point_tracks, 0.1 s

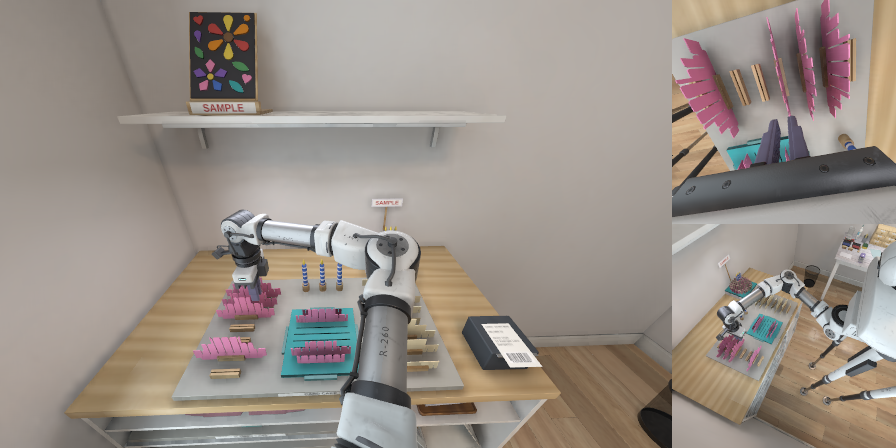R -229 201 645, 0 88 48, -3 -48 88, 12. Base. Camera 619, 0 -87 -49
0: (247.4, 259.5, 0.587)
1: (253.8, 297.1, 0.631)
2: (256.9, 288.6, 0.659)
base: (0.000, 0.000, 0.000)

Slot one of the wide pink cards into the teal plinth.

0: (233.3, 258.8, 0.589)
1: (240.8, 296.1, 0.634)
2: (244.4, 287.6, 0.662)
